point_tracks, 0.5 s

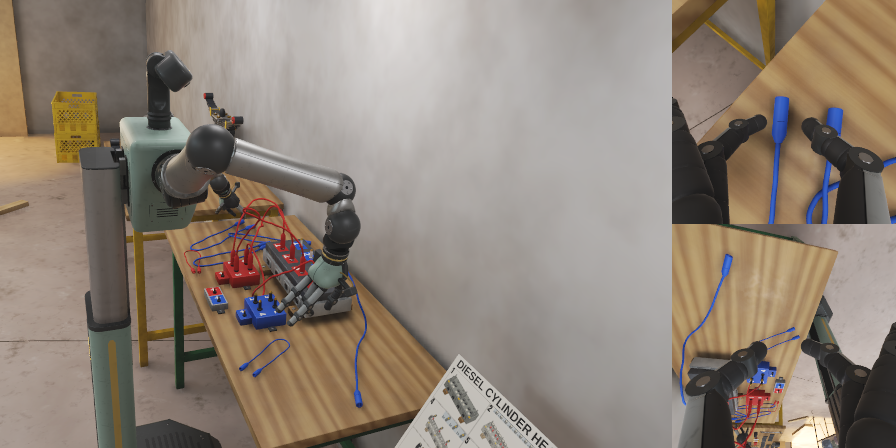R -38 197 1339, -23 83 51, -77 17 -61, 33, tips 0 -26 145, 23 100 131, 0 25 146, -23 102 129. L -442 -40 2555, 23 59 78, 87 24 -44, 34, tips 0 27 145, 23 -100 132, 0 -25 147, -23 -103 129. Base. Camera 1026, 9 -92 -38
0: (330.2, 266.4, 1.277)
1: (327.7, 303.4, 1.355)
2: (309.9, 309.3, 1.322)
3: (0.000, -0.026, 0.145)
4: (0.023, 0.100, 0.131)
5: (0.000, 0.025, 0.146)
6: (-0.023, 0.102, 0.129)
10: (227.3, 197.5, 2.462)
11: (242.0, 215.5, 2.543)
12: (232.5, 212.6, 2.567)
13: (0.000, 0.027, 0.145)
14: (0.023, -0.100, 0.132)
15: (0.000, -0.025, 0.147)
16: (-0.023, -0.103, 0.129)
base: (0.000, 0.000, 0.000)

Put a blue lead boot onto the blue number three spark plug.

0: (330.4, 266.4, 1.277)
1: (327.9, 303.4, 1.356)
2: (310.1, 309.3, 1.323)
3: (0.000, -0.027, 0.145)
4: (0.023, 0.104, 0.128)
5: (0.000, 0.024, 0.146)
10: (226.4, 198.3, 2.465)
11: (240.6, 217.2, 2.543)
12: (231.2, 214.2, 2.567)
13: (0.000, 0.028, 0.144)
14: (0.023, -0.103, 0.128)
16: (-0.023, -0.102, 0.129)
